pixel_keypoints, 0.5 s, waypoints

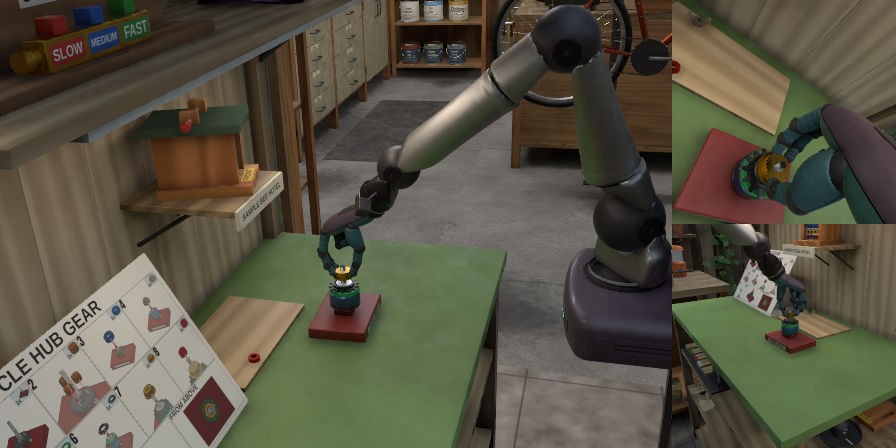R 13 83 1430, 6 91 40, -91 -11 41, 24, tips 15 27 124, 24 65 125, 6 66 126, -10 43 56, -22 42 51. Base. Camera 770, -7 -91 -40

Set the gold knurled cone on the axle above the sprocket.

R502484503512574502502568503t502519495i499491497m499488495r500500500l501499500 B500500500
